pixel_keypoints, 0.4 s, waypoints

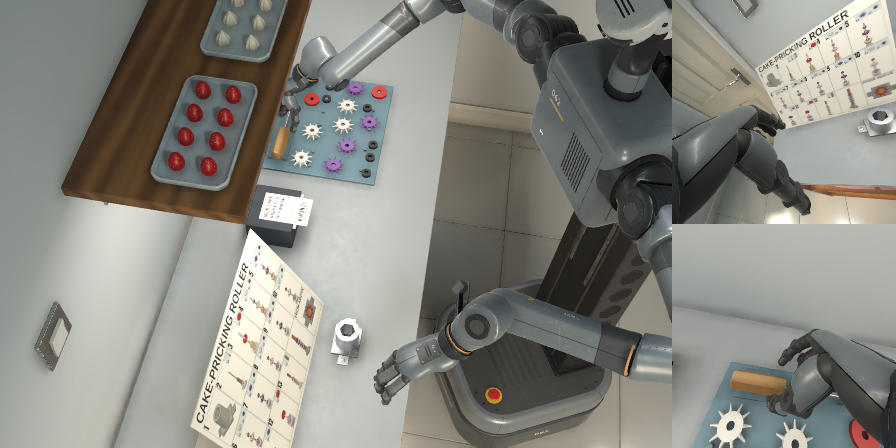R -138 -252 2069, 0 86 50, -91 -21 37, 30, tips 17 15 124, 26 78 125, 6 44 75, -13 40 67. L 137 275 1488, -2 56 83, 96 -22 17, 96, tips 17 13 122, 29 -106 123, 6 -107 125, -18 -107 121. Base. Camera 2437, 1 -56 -83

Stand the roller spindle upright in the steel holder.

R445294509454363510440359509t500505500i500495500m500500500r500500500 L579680500603710500544734501 B500500500
